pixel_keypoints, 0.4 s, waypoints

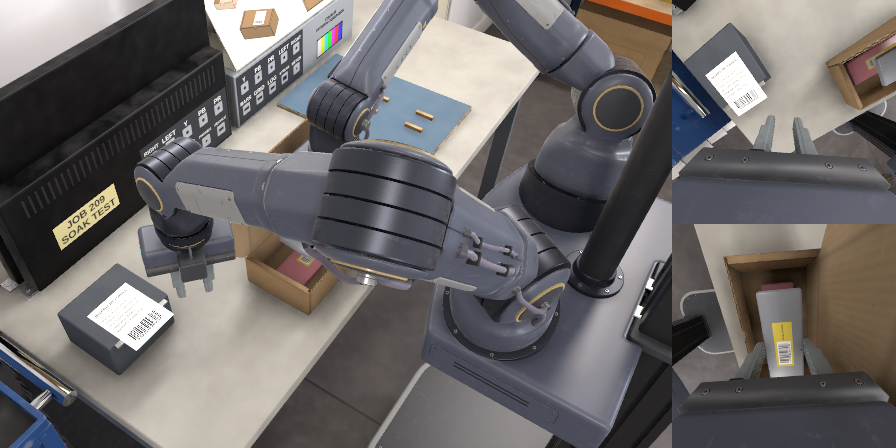R -24 -17 1066, -12 62 77, -82 -50 27, 55. L -194 83 887, -9 60 79, 95 -19 25, 26. Base. Camera 875, 3 -68 -74

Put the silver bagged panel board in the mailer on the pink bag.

R488413496497505497462473495 L351510500375582500342593500
